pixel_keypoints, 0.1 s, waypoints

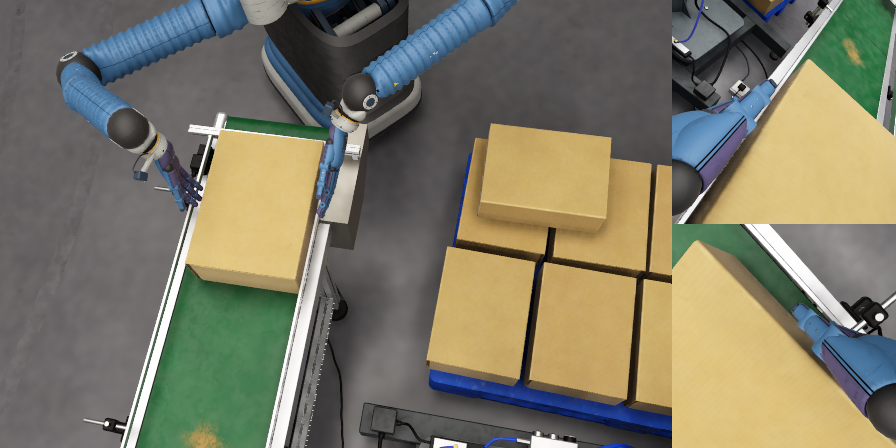R -277 -92 1643, 93 30 23, -32 34 88, 31, tips 62 120 83, 27 161 111, 4 172 118, -19 162 112. L -101 -132 1657, -90 29 33, -37 -91 -18, 31, tips 62 -120 84, 27 -161 111, 4 -172 118, -18 -163 112. Camera 2343, -10 -37 -92

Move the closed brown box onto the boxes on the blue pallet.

R330416500383435502380446498t500500500i501500499m500499500r500501500 L498392509447406507456433507t500500500i500501501m500501501r500500500
